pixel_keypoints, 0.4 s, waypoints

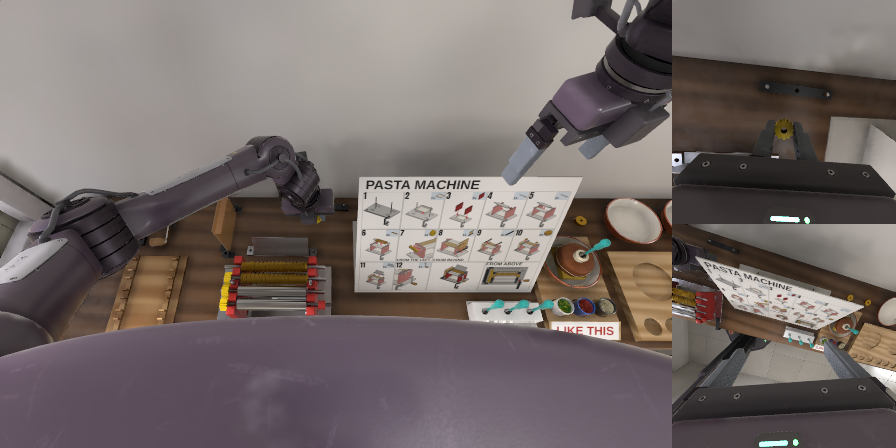R 276 -81 410, 0 45 89, 94 -31 16, 110. L -50 -19 808, 10 28 95, 99 -4 -10, 24. Base. Head 0 63. Camera 767, 0 -45 -89

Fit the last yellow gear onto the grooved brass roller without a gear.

R789285497670425498755383497 L375483360426501351419504360 B500500500
